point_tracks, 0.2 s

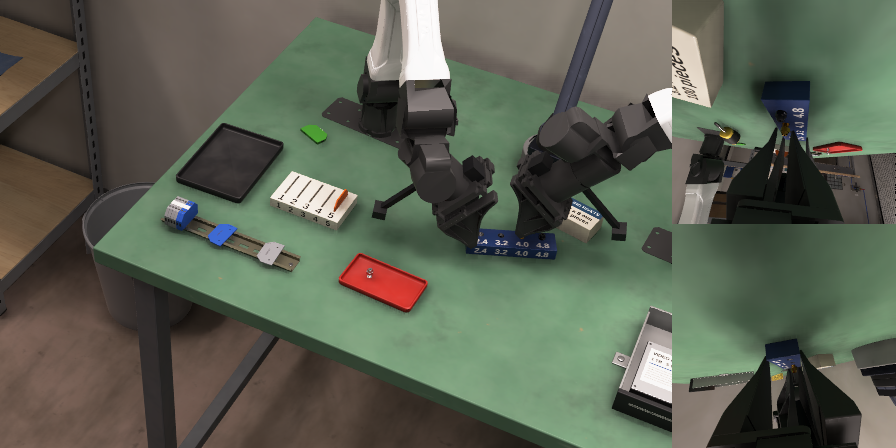R 207 15 1744, 66 57 49, 3 -67 74, 40. L 293 7 1741, -66 38 64, -34 61 -71, 18. Camera 1204, 6 -73 -68
0: (419.5, 187.4, 1.685)
1: (468.9, 245.5, 1.722)
2: (466.8, 219.5, 1.766)
10: (585.5, 196.7, 1.663)
11: (520.6, 235.1, 1.727)
12: (525.9, 220.1, 1.754)

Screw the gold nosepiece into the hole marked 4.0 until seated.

0: (419.5, 187.4, 1.685)
1: (468.7, 243.4, 1.725)
2: (467.1, 221.7, 1.762)
10: (585.3, 183.4, 1.687)
11: (526.0, 235.7, 1.728)
12: (521.7, 219.4, 1.756)
